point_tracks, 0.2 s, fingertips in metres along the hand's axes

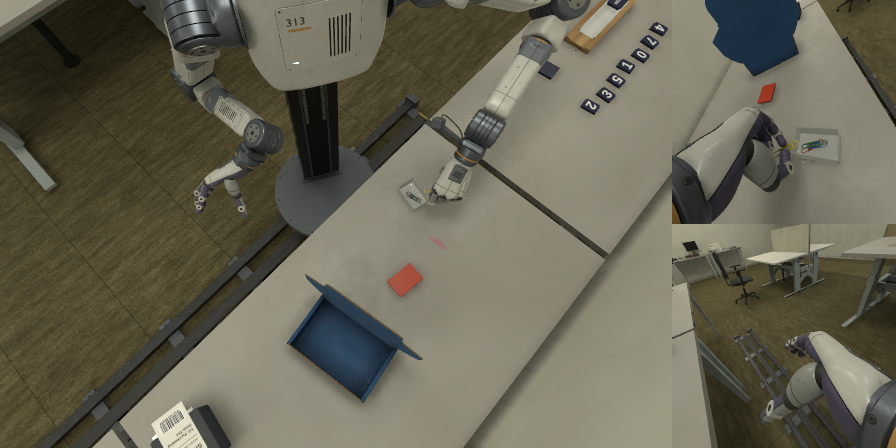R -287 -33 970, -8 89 45, -99 -12 6, 96, tips 15 -12 123, 21 106 124, 4 106 125, -13 107 122, -28 104 102. L 259 -80 1039, -15 29 95, 40 -86 32, 0, tips 17 -35 107, 19 -55 108, 7 -44 68, -10 -41 61, -21 -40 55. Base. Camera 1013, -2 -33 -94
0: (218.2, 164.2, 0.916)
1: (243.5, 212.6, 0.966)
2: (198.6, 207.3, 0.973)
3 thumb: (0.015, -0.012, 0.123)
4 index: (0.021, 0.106, 0.124)
5 middle: (0.004, 0.106, 0.125)
6 ring: (-0.013, 0.107, 0.122)
7 little: (-0.028, 0.104, 0.102)
10: (450.3, 175.3, 0.925)
11: (432.4, 190.2, 1.042)
12: (430.0, 196.4, 1.035)
13 thumb: (0.017, -0.035, 0.107)
14 index: (0.019, -0.055, 0.108)
15 middle: (0.007, -0.044, 0.068)
16 ring: (-0.010, -0.041, 0.061)
17 little: (-0.021, -0.040, 0.055)
base: (0.000, 0.000, 0.000)

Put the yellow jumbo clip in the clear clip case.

10: (436.8, 175.3, 0.934)
11: (421.4, 189.2, 1.052)
12: (417.9, 194.9, 1.046)
13 thumb: (0.018, -0.038, 0.105)
14 index: (0.019, -0.053, 0.107)
